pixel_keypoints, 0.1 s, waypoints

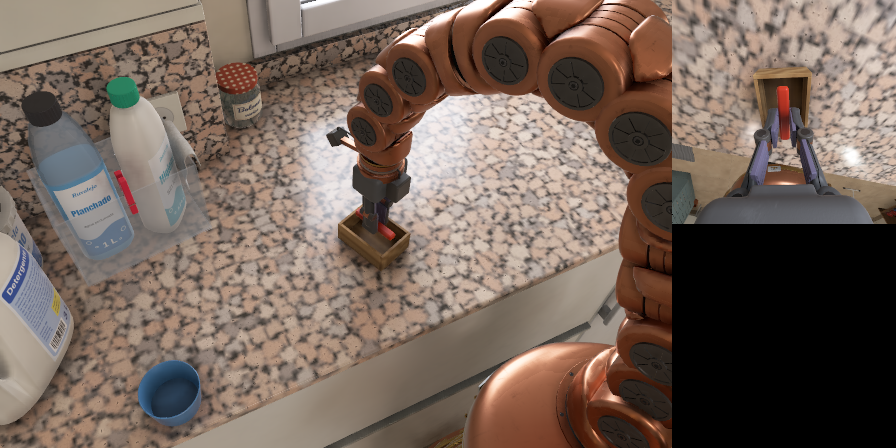R 64 -8 981, 0 61 79, 70 -56 44, 13. Camera 839, 1 -61 -79

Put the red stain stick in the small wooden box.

R542441531531519529543505527
